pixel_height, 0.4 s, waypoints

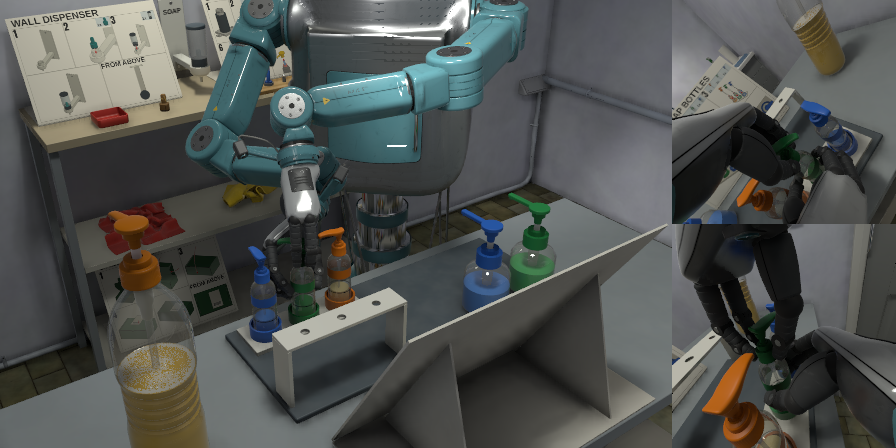R -67 628 946, 31 62 -72, -93 4 -36, 31, tips 15 22 124, 24 68 125, 6 69 126. L -65 570 943, 1 100 -3, -24 3 97, 14, tips 15 -31 124, 23 -60 125, 5 -60 125. Base. Camera 707, -1 48 88, 100 2 0

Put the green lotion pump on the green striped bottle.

R300285079500500500485t501529491i498488496m499484494 L300254138504562500487t503473489i497516494m500514493 B500500500
